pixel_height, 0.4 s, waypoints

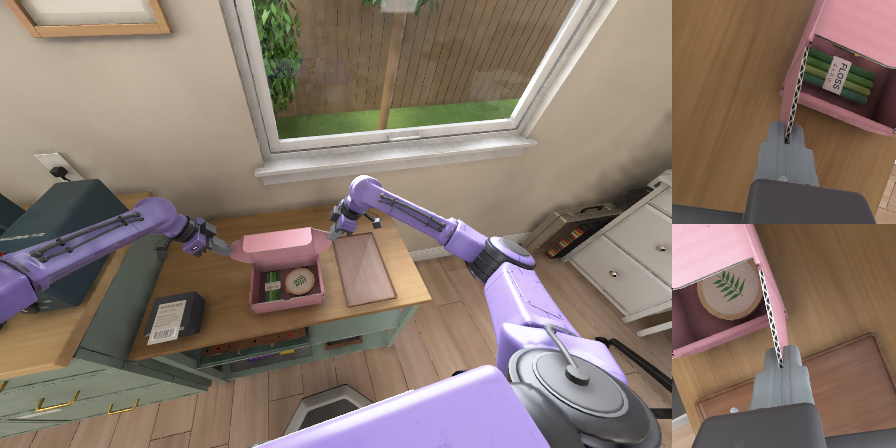R -13 569 458, -43 90 1, 2 -1 100, 2. L -339 568 401, 40 90 17, 37 1 -93, 2. Base. Camera 749, 0 74 67, 100 0 0

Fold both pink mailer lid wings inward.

R329240180500539501498 L227255180500461499498 B500500500
